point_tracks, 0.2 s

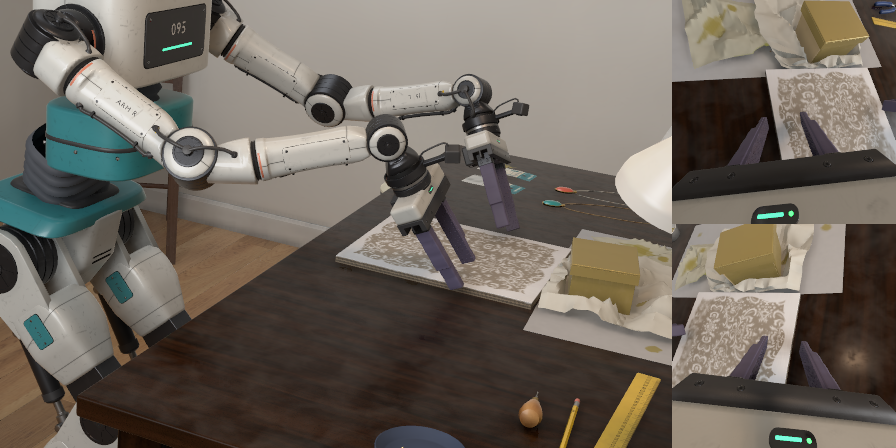R 202 72 1822, 48 79 37, -35 57 -75, 60. L 317 -3 2075, 23 96 -18, -40 -8 -91, 60. Camera 676, 10 -94 -32
0: (425.8, 208.4, 1.777)
1: (465.7, 252.9, 1.852)
2: (452.3, 282.1, 1.792)
10: (489.7, 160.2, 2.097)
11: (500.3, 219.7, 2.039)
12: (511.6, 223.1, 2.112)

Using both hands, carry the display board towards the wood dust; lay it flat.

0: (425.6, 215.5, 1.782)
1: (465.5, 259.6, 1.856)
2: (452.1, 289.0, 1.796)
10: (488.4, 166.6, 2.100)
11: (499.0, 226.1, 2.041)
12: (510.4, 229.4, 2.114)
